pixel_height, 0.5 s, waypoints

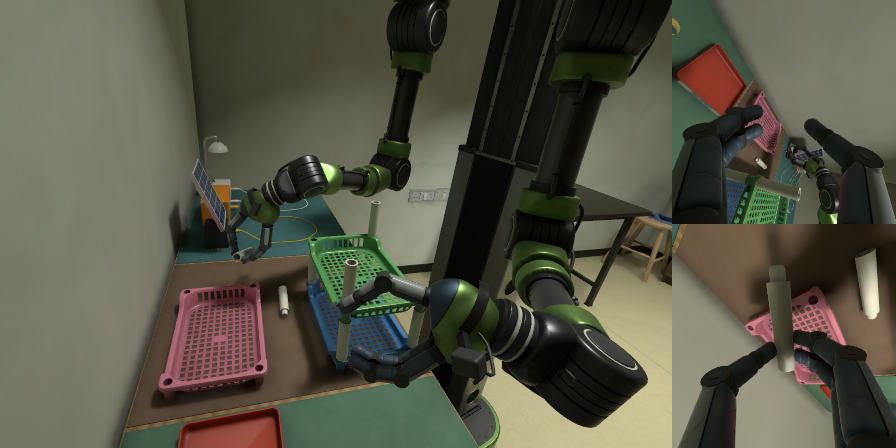R -189 404 675, -35 90 -25, 93 30 -24, 14, tips 0 -15 144, 12 16 146, -12 16 147. L 44 277 302, -92 35 16, -29 -90 32, 45, tips 0 31 145, 12 -31 146, -12 -31 146. Base. Camera 538, 3 42 91, 100 -7 0

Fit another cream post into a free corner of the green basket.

R313233234444489516486t500522489i500479491m500478490 L356331261500500500501t500500500i500500500m500500500 B500500500
